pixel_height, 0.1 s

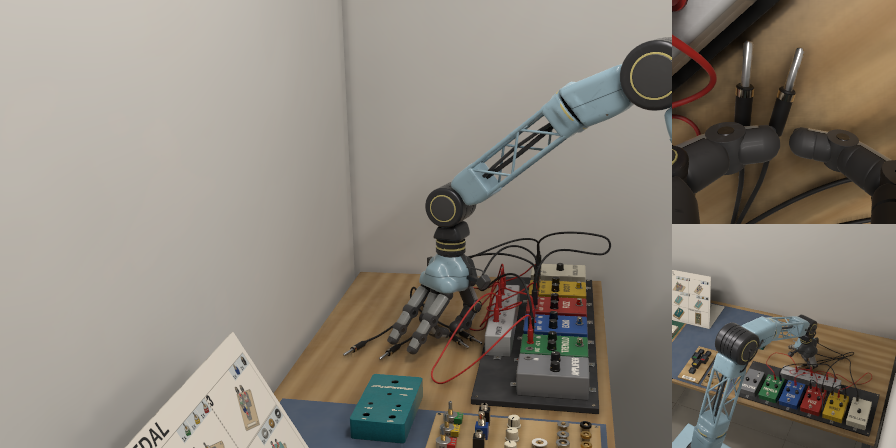R 199 708 1641, -3 100 -1, -82 -3 -58, 6, tips 0 -15 157, 30 125 157, 0 14 160, -30 125 157. Base. Camera 722, -1 27 96, 100 5 0

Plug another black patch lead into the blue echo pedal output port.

R445335011500492500502t500499501i500500500m500501500r500500500 B500500500
